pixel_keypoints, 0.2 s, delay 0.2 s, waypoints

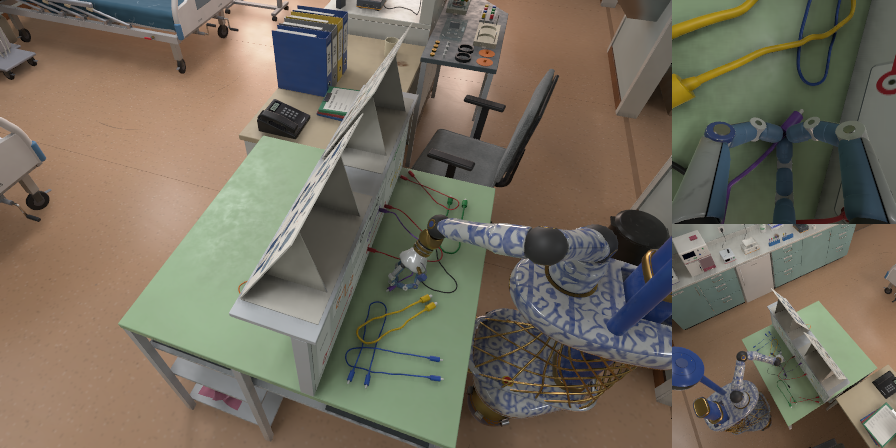R 195 199 1374, -47 76 44, -81 -58 13, 6, tips 0 -10 132, 11 6 130, -8 6 132. Base. Camera 1185, 0 -66 -75

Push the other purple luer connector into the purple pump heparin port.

R578546494560588495556584494t500502499i500500500m503497498 B500500500
